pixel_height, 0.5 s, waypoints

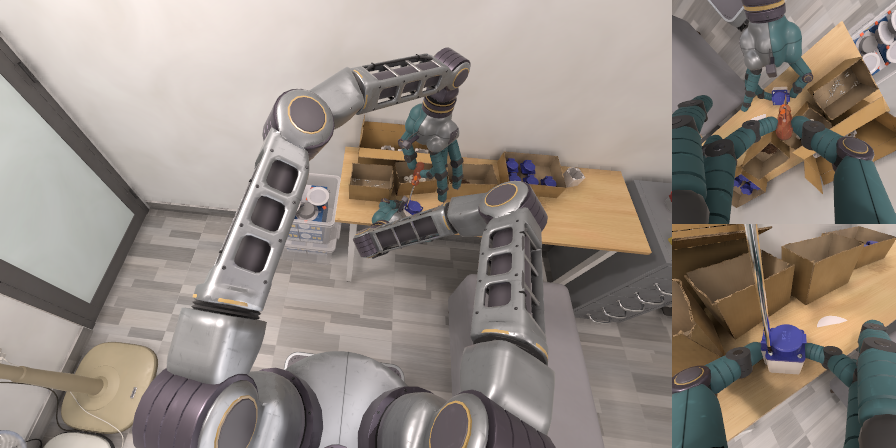R 295 1132 726, 56 50 66, 77 -3 -64, 57, tips 0 -45 223, 37 134 229, 0 40 224, -37 125 232. L 271 871 729, 0 100 -4, -68 3 73, 19, tips 0 26 231, 37 -124 233, 0 -21 233, -37 -124 232. Camera 1167, 0 86 51, 100 0 0

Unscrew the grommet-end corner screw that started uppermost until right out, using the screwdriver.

R411210035500500500485t500515495i500508494m500477492r500500500 L418166295501577500485t500483494m500527489r500500500
